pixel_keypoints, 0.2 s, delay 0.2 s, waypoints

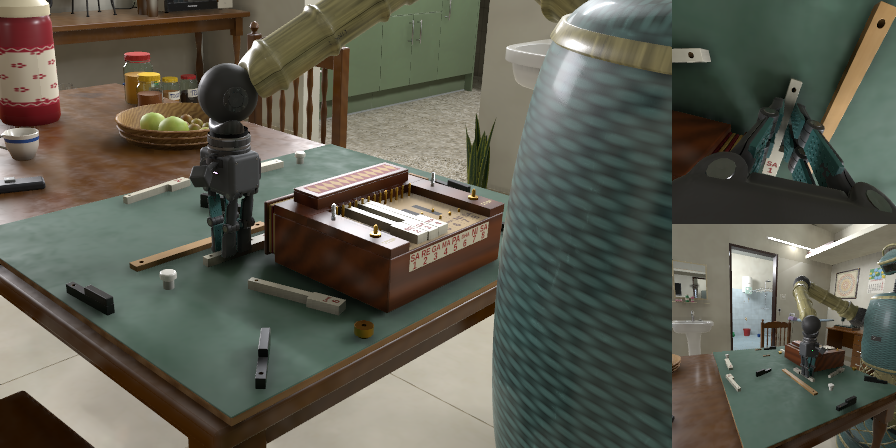R -163 26 1204, -3 93 36, -71 -28 65, 12. Base. Camera 508, 3 -93 -36

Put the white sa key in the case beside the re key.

R394408498401522499390514497 B500500500
